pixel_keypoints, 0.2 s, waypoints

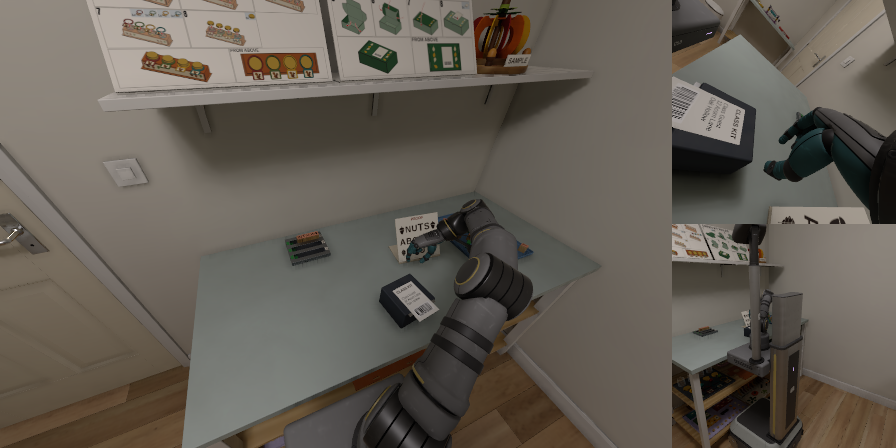R 250 112 734, -15 78 61, -99 -12 -9, 19, tips 13 18 104, 13 61 105, 6 37 62. Base. Camera 677, 0 -79 -61

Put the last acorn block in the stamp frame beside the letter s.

R604516491592559490583560489t500500500i500500500m500500499 B500500500
